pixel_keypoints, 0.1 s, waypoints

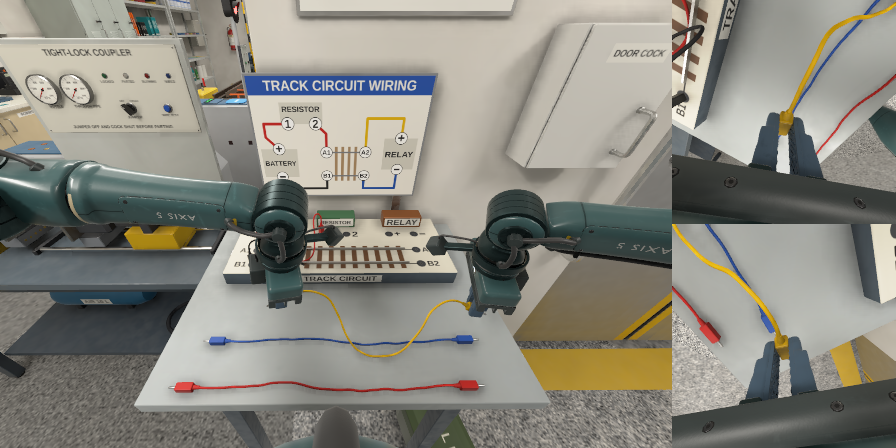R 252 148 466, 12 73 67, 20 -68 71, 12. L -99 129 457, -16 69 70, 26 72 -65, 12. Base. Head 0 37. Camera 1318, 0 -80 -60

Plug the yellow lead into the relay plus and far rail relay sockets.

R665509553626573575625560553 L483500575494559599490547576 B500500500 E498499
